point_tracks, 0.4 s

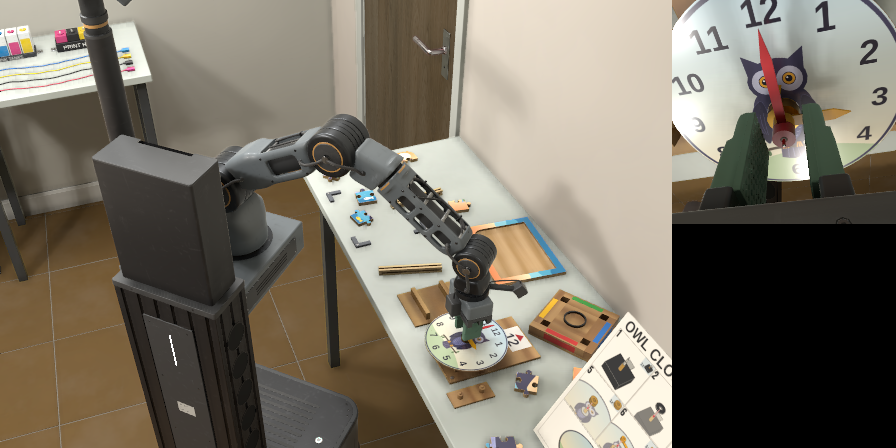R 273 214 1639, 3 79 61, 29 58 -76, 26. Base. Camera 1265, -3 -79 -61
0: (471.0, 283.2, 1.566)
1: (462.3, 318.9, 1.657)
2: (471.6, 334.1, 1.622)
base: (0.000, 0.000, 0.000)

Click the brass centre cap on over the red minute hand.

0: (467.3, 256.2, 1.572)
1: (460.9, 294.3, 1.662)
2: (471.4, 308.3, 1.625)
